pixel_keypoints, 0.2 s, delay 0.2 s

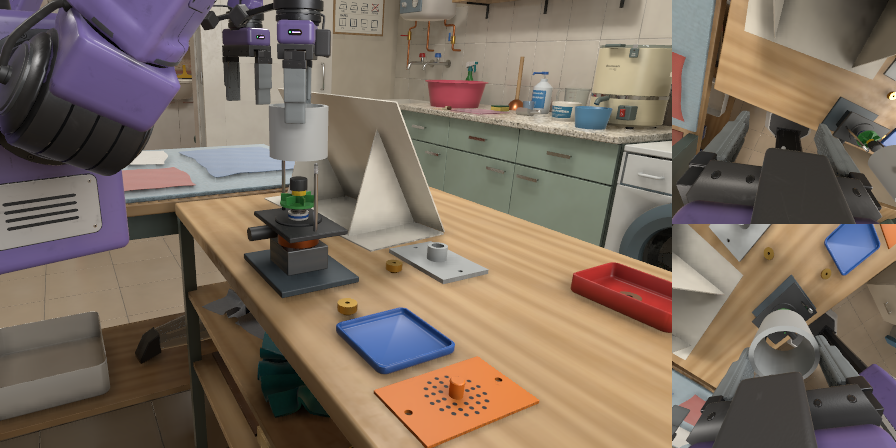R -56 -167 742, -2 95 31, -3 31 -95, 86. L -173 -249 977, -2 95 31, 68 24 -70, 94. Base. Camera 328, 2 -95 -31

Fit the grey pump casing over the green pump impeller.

R462279530465392521459411537 L409210500 B500500500
